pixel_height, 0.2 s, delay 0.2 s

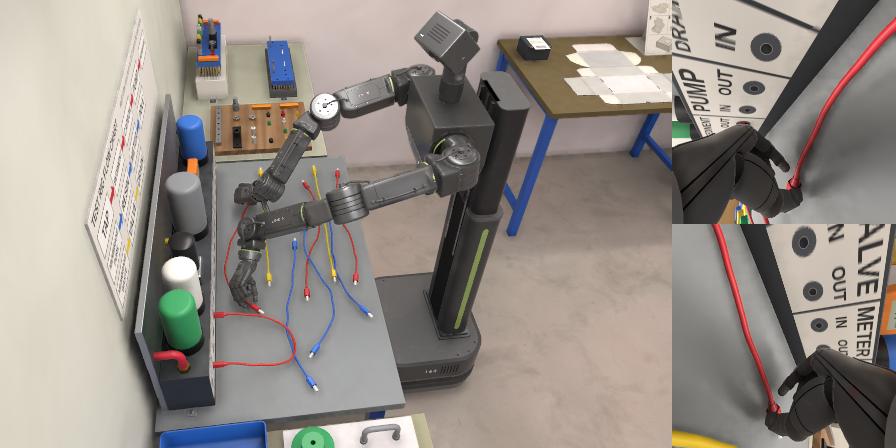R -246 1260 1394, 5 82 57, -100 0 8, 12, tips 12 22 104, 13 56 105, 5 36 62, -8 34 56, -18 33 50. L -194 1260 987, 40 82 -42, 73 0 69, 12, tips 12 -22 104, 12 -56 105, 5 -36 62, -9 -34 55, -18 -32 50. Base. Camera 1279, 3 69 72, 100 -4 0

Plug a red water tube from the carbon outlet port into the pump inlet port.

R247204010500500500500t500499500i500500500m500500500r500500500l500500500 L249302010500500500499t499501500i500500500m500500500r500500500l500500500 B500500500
